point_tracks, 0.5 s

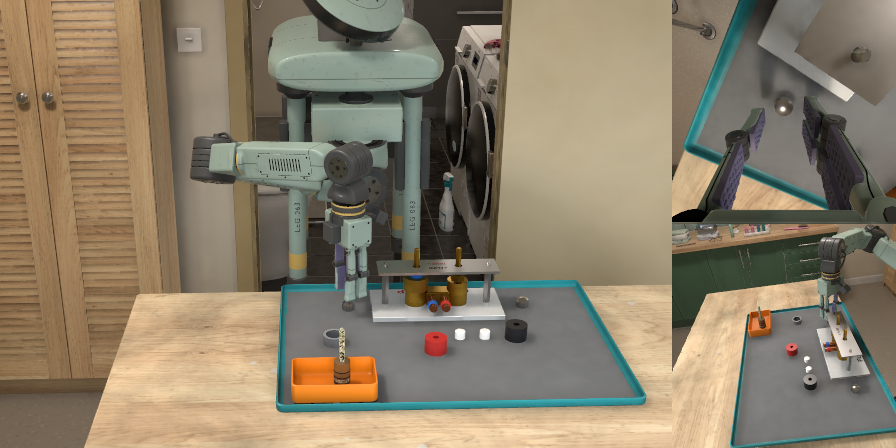R 23 116 1871, 0 93 38, 54 32 -78, 39. Base. Camera 879, 0 -92 -38
0: (347.2, 225.8, 1.825)
1: (338.3, 278.2, 1.894)
2: (355.6, 289.6, 1.848)
base: (0.000, 0.000, 0.000)

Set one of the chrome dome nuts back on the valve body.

0: (347.3, 240.8, 1.838)
1: (341.1, 292.9, 1.905)
2: (353.7, 303.3, 1.863)
